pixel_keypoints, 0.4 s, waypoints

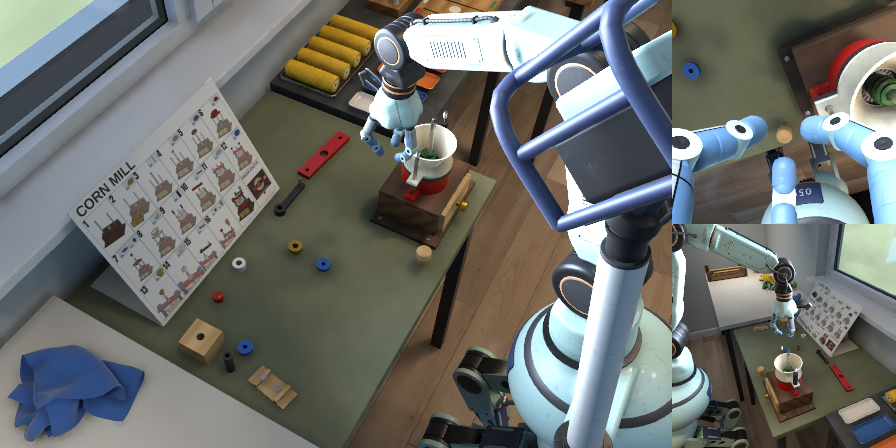R 107 -145 1319, -2 61 79, 99 -10 10, 28, tips 0 -22 146, 19 11 146, -19 11 146. Base. Camera 1190, 0 -62 -78

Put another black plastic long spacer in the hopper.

R509400476497470476518463479i500500500m500500500 B500500500
